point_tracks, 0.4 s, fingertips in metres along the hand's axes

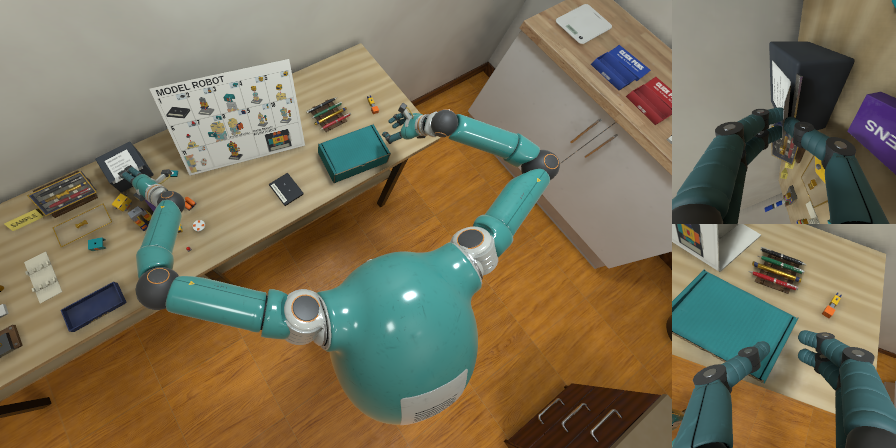R 181 -319 1144, -51 -17 84, 58 -79 19, 31, tips 0 -24 146, 12 24 147, -12 23 146. L -654 -151 1077, -79 -40 46, 15 59 79, 0, tips 0 7 145, 12 -6 146, -12 -6 146. Base. Camera 1877, 7 -34 -94
0: (414.4, 125.3, 1.043)
1: (385.0, 133.4, 1.140)
2: (393.3, 122.2, 1.149)
3 thumb: (0.000, -0.024, 0.146)
4 index: (0.012, 0.024, 0.147)
5 middle: (-0.012, 0.023, 0.146)
10: (148.3, 188.5, 1.023)
11: (129.6, 177.2, 1.085)
12: (125.5, 172.8, 1.070)
13 thumb: (0.000, 0.007, 0.145)
14 index: (0.012, -0.006, 0.146)
15 middle: (-0.012, -0.006, 0.146)
base: (0.000, 0.000, 0.000)

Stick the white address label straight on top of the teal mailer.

0: (414.3, 125.4, 1.043)
1: (384.9, 133.5, 1.140)
2: (393.3, 122.2, 1.149)
4 index: (0.012, 0.023, 0.146)
10: (136.7, 175.0, 0.981)
11: (123.1, 170.5, 1.059)
12: (118.7, 165.2, 1.046)
13 thumb: (0.000, 0.000, 0.142)
14 index: (0.012, -0.001, 0.144)
15 middle: (-0.012, 0.001, 0.144)
